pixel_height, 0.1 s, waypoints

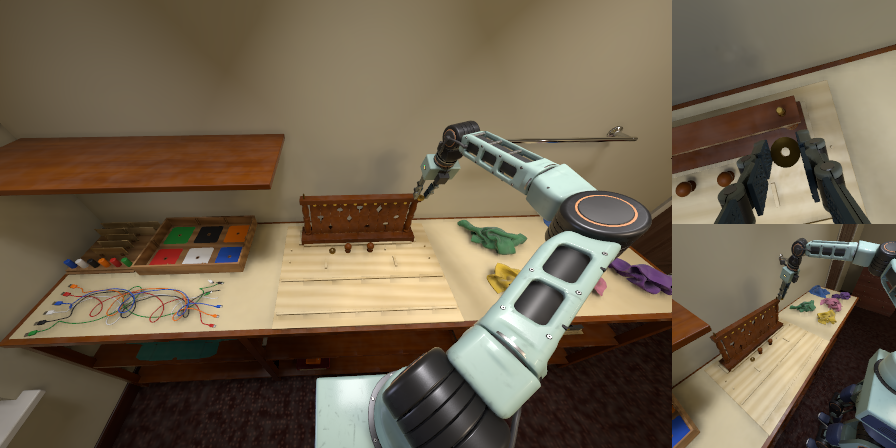R 327 518 686, -2 94 34, 100 1 4, 29. Base. Camera 813, 0 70 71, 100 0 0

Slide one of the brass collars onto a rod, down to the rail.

R421188304500501500491 B500500500
